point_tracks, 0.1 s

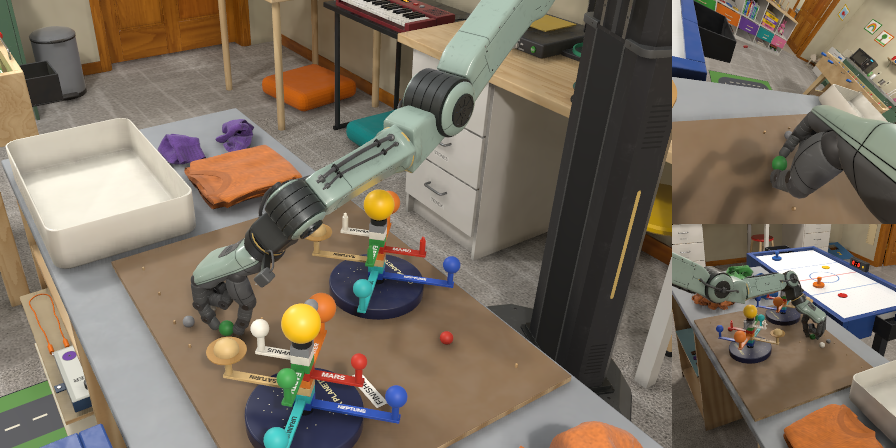R -182 163 1153, 0 85 53, -95 -16 26, 11, tips 20 34 148, 21 77 150, 8 52 89, -13 49 79. Base. Camera 1543, 0 -85 -53
0: (218.6, 262.6, 1.090)
1: (233.6, 323.9, 1.149)
2: (216.5, 320.1, 1.157)
3: (0.020, 0.034, 0.148)
4: (0.021, 0.077, 0.150)
5: (0.008, 0.052, 0.089)
6: (-0.013, 0.049, 0.079)
base: (0.000, 0.000, 0.000)

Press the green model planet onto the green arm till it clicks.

0: (218.3, 260.6, 1.088)
1: (230.3, 321.5, 1.149)
2: (219.3, 319.0, 1.154)
3: (0.021, 0.043, 0.146)
4: (0.022, 0.069, 0.148)
5: (0.008, 0.051, 0.086)
6: (-0.013, 0.049, 0.076)
